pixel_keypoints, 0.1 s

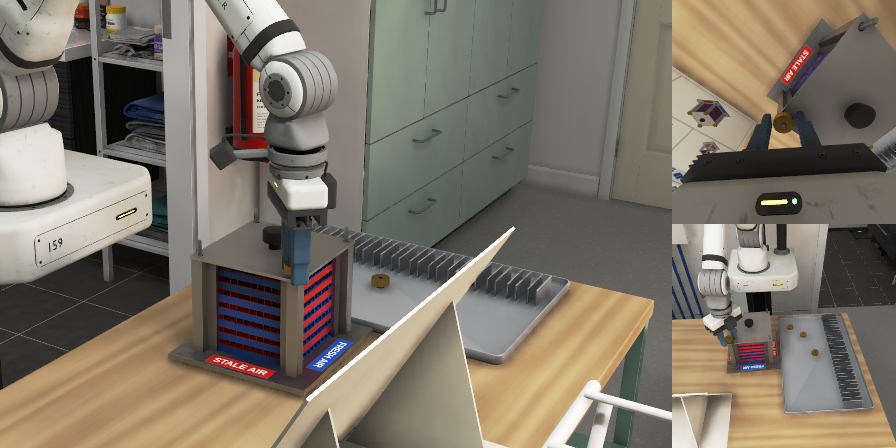R -49 52 1248, -3 93 36, -27 -35 90, 35. Base. Camera 643, 3 -94 -35

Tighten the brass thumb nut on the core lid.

R461421500474573505443552495 B500500500
